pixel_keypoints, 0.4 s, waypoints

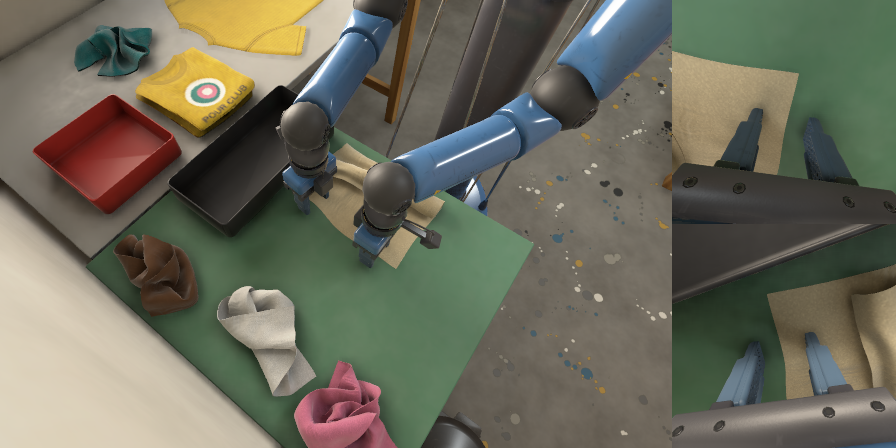R -47 -52 808, 1 46 89, 70 -63 32, 44. L 76 51 755, 0 46 89, -60 71 -37, 45. Base. Camera 1503, 1 -47 -88

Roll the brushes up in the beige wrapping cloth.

R473413505467476506487451503 L545496506529555506546522504 B499500500
